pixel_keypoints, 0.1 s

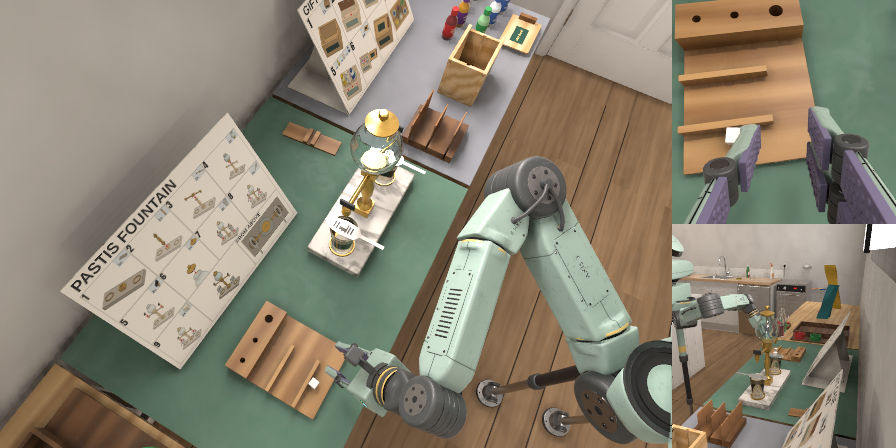R 9 256 835, -50 2 87, 60 -71 37, 33. Base. Camera 961, 4 -44 -90

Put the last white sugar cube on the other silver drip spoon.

R531772497485757498504721498 B500500500
